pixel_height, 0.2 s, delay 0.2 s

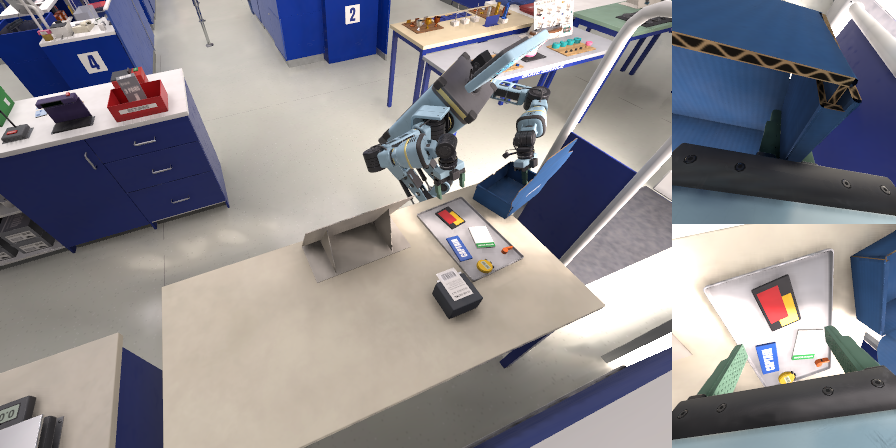R 426 900 923, 26 96 -14, 90 -19 40, 97. L 855 1034 1106, 26 90 -35, 80 0 60, 9. Base. Camera 1065, -4 76 65, 100 5 0

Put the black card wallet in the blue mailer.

R452204087511488527510 L525180031500500500497 B500500500
